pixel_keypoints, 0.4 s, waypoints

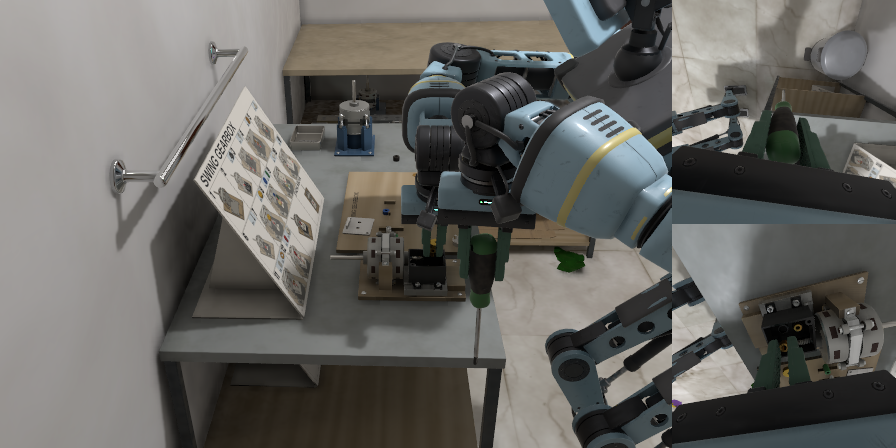R 167 41 1169, 5 75 66, -100 -1 8, 10. L 182 55 847, 5 86 51, -98 -7 20, 32. Base. Camera 721, -3 -86 -51

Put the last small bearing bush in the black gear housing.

R598477520600555519589555518 L650435500636562496652564504 B500500500
